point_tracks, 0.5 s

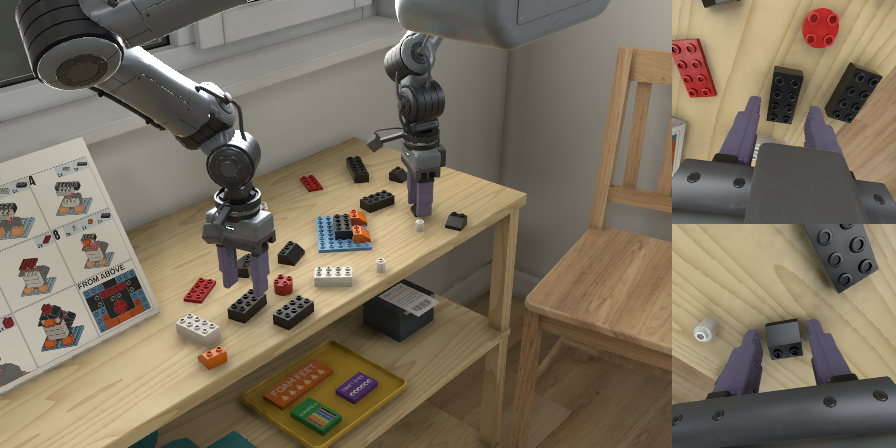R 163 -40 1562, 3 88 47, -22 -45 87, 46. L -142 91 1259, 3 89 46, 87 20 -44, 46. Base. Camera 719, -3 -88 -47
0: (419.7, 145.1, 1.506)
1: (423.9, 209.8, 1.534)
2: (413.5, 195.1, 1.591)
10: (238.1, 212.7, 1.204)
11: (262.1, 286.0, 1.244)
12: (227.1, 276.1, 1.274)
base: (0.000, 0.000, 0.000)

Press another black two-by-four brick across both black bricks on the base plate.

0: (419.9, 146.7, 1.508)
1: (420.4, 206.0, 1.555)
2: (417.2, 201.6, 1.573)
10: (238.1, 212.7, 1.204)
11: (262.1, 286.1, 1.244)
12: (227.1, 276.2, 1.273)
